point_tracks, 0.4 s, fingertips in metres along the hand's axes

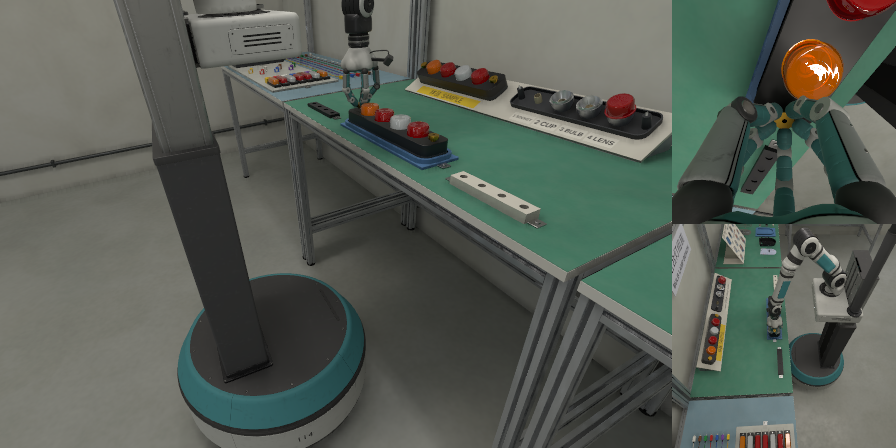R 73 -374 1131, 6 84 53, -100 3 6, 18, tips 0 -17 146, 17 -6 146, 11 14 146, -10 14 146, -16 -6 146. Base. Camera 1167, -6 -84 -53
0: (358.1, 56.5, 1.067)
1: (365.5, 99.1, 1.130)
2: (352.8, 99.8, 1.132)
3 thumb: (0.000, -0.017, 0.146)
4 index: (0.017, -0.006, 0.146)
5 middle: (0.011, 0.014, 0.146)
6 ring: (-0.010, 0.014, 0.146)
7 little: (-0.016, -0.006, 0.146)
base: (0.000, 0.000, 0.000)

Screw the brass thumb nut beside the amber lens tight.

0: (358.0, 57.5, 1.068)
1: (361.6, 101.0, 1.124)
2: (356.4, 99.7, 1.139)
3 thumb: (0.000, -0.011, 0.143)
4 index: (0.010, -0.003, 0.143)
5 middle: (0.006, 0.009, 0.143)
6 ring: (-0.006, 0.007, 0.143)
7 little: (-0.012, -0.004, 0.143)
